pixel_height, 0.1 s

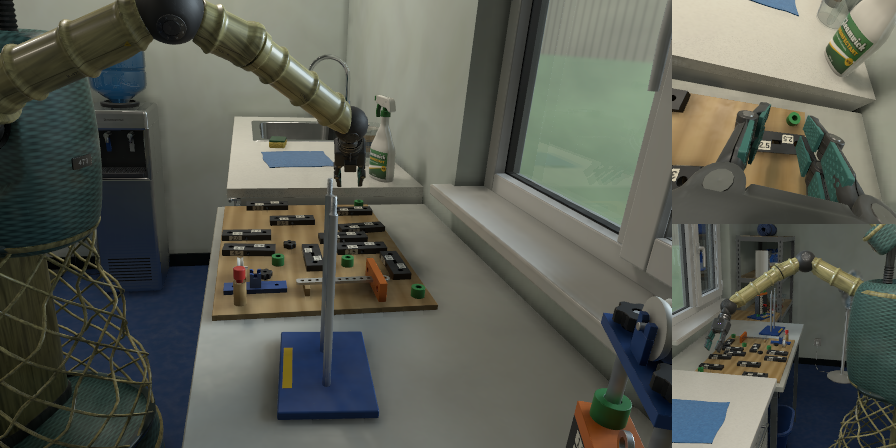R 53 369 1379, 4 74 67, 100 -7 1, 46. Base. Camera 494, 1 35 94, 100 -4 0

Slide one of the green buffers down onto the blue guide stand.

R356177111508515504500 B500500500
